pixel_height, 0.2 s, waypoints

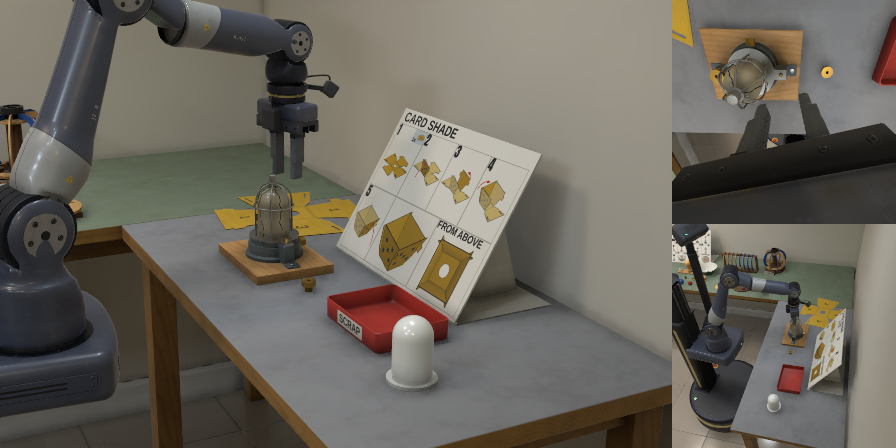R -84 437 1686, -1 100 0, 70 0 -72, 37. Camera 632, 0 30 95, 100 0 0

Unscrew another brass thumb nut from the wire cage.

R279159205500471500500
